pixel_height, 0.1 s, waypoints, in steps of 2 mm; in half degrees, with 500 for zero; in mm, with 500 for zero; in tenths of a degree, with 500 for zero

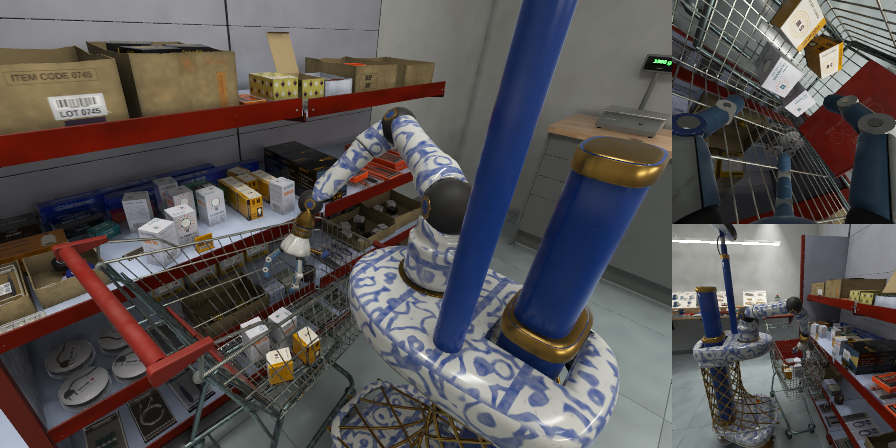R -123 690 835, -28 92 -29, -49 -40 -77, 99, tips 0 -58 147, 50 28 147, -50 29 147. Base. Camera 1413, 2 50 86, 100 -5 0

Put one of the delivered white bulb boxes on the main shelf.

R292292334491510497499t500500500i500500500m500500500 B500500500
